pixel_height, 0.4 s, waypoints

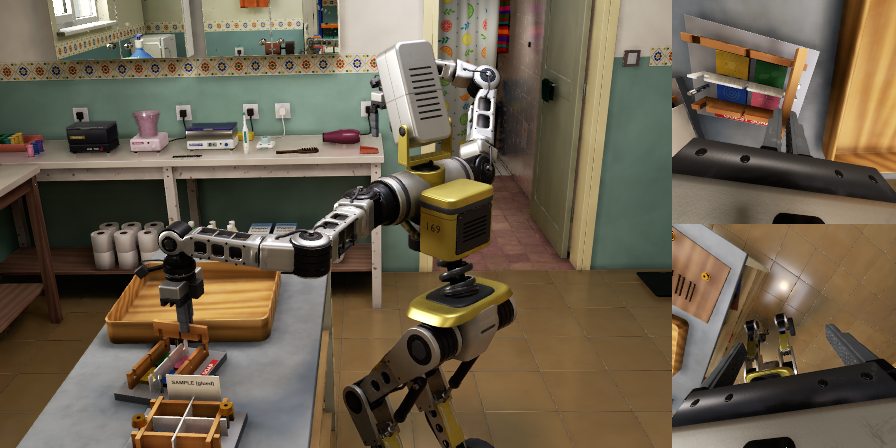R 151 467 2060, 0 100 0, 75 0 66, 110. L -352 731 1332, 0 100 0, 28 0 96, 8. Base. Camera 831, -1 35 94, 100 3 0

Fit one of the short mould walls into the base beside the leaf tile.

L187333078500500500498 B500500500
